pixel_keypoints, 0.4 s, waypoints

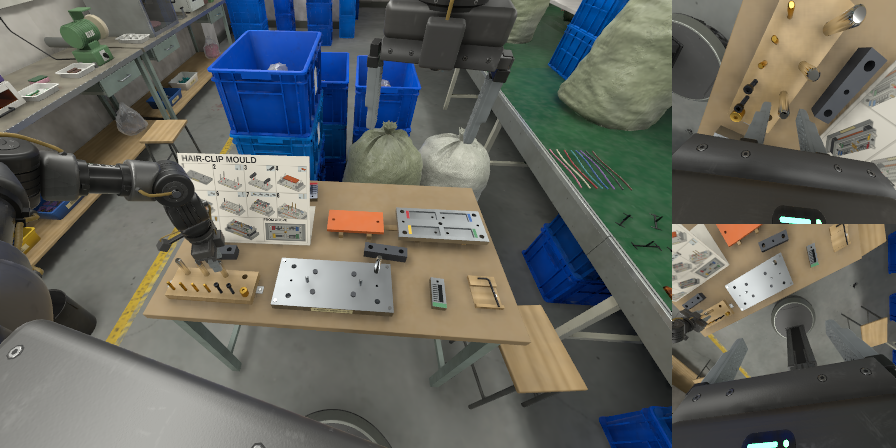R 105 -125 337, 0 66 76, 96 22 -19, 110. L -341 108 773, 0 66 75, -27 -73 63, 36. Base. Camera 760, 0 -66 -75

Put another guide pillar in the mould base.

R613167501 L370525529384551525384573526
